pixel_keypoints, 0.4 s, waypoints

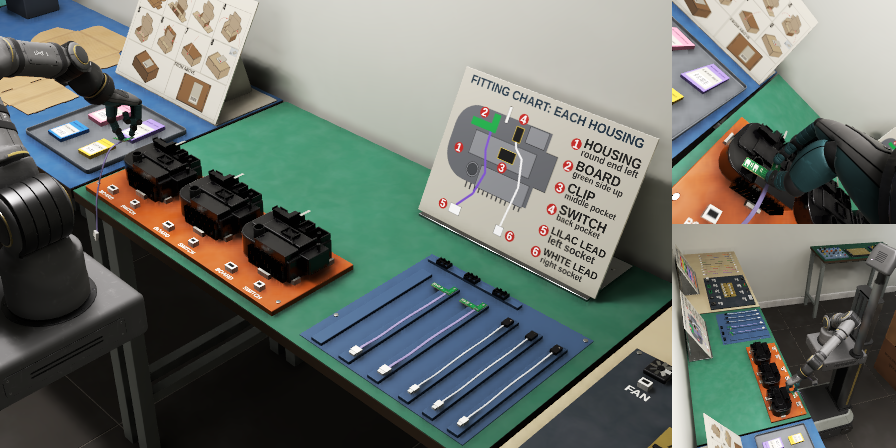R -423 -185 2019, 1 84 54, 80 -33 50, 6, tips 13 24 104, 15 48 106, 6 37 54. Base. Camera 1079, -1 -84 -55

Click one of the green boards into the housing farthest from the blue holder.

R323275530325356531333351529t501512496i501487495m500499501 B500500500
